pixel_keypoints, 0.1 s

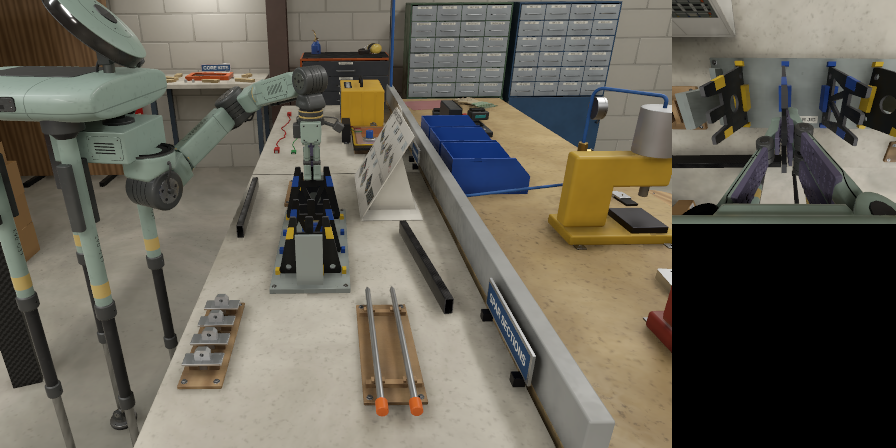R -64 -139 1391, 1 91 42, 1 42 -91, 5. Base. Camera 643, -1 -91 -41

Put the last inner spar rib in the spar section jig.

R474363503476425499475429505
